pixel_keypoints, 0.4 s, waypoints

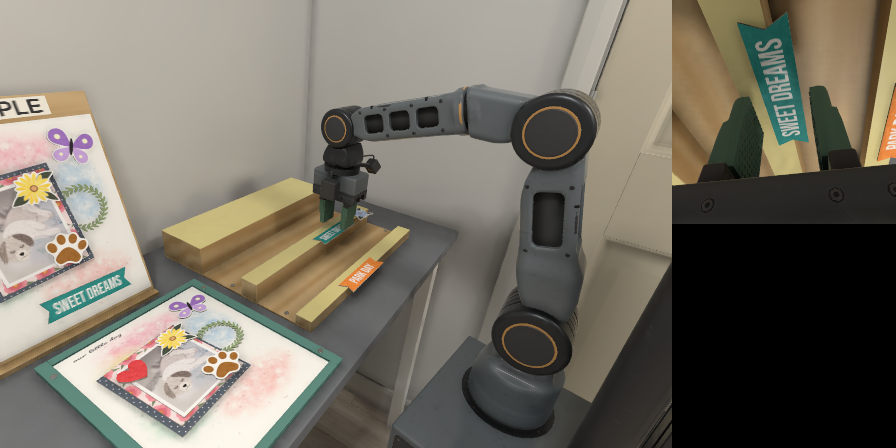R 2 -12 793, -9 88 46, 84 32 -44, 38. Base. Camera 416, 8 -89 -45

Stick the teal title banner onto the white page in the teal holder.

R504421514487496513510509513 B501500500
